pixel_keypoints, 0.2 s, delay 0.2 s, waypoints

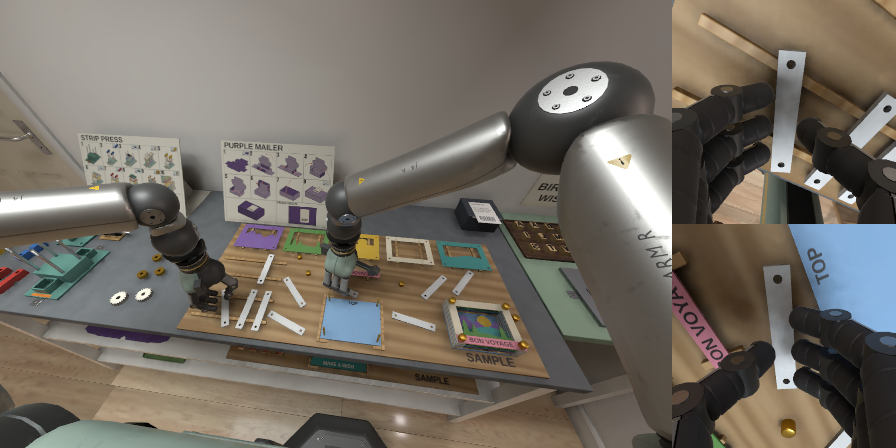R 16 163 631, 0 72 69, -44 62 -65, 10, tips 0 -15 145, 23 13 147, 0 13 146, -23 13 147. L -308 194 593, 1 73 68, 94 -24 24, 15, tips 0 18 145, 23 -16 147, 0 -16 147, -23 -16 147. Base. Camera 603, 0 -73 -69

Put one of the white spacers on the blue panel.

R505552527507581528501598520t500500500i500500500m500500500r500500500 L365568500393603501376611499t500501501i500499500m500499500r500499500 B500500500
